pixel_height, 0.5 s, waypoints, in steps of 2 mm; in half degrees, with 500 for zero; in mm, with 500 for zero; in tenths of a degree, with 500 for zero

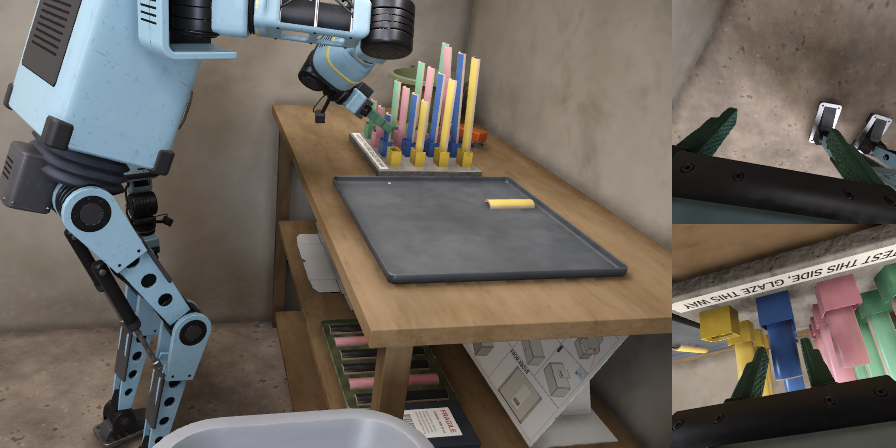R 144 370 1492, 80 58 15, -18 0 98, 41. L -500 909 1693, 1 100 0, 61 0 -80, 110. Base. Camera 1287, 3 39 92, 100 -7 0

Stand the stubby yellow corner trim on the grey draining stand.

R375124464537538507500 B500500500
